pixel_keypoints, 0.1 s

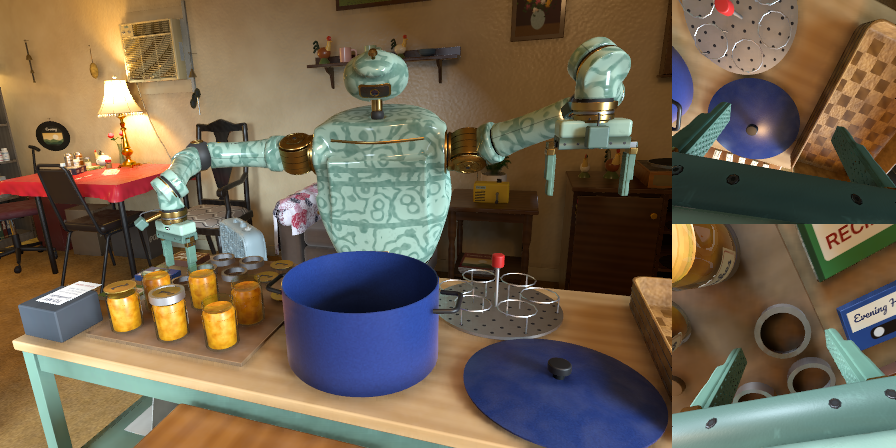R -409 107 1240, 4 96 28, -81 -14 58, 86. L 448 -64 843, 5 96 28, 97 2 -24, 110. Base. Camera 1282, -5 -96 -28

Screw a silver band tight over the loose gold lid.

R339495500358566500333555500 L754344500 B500500500
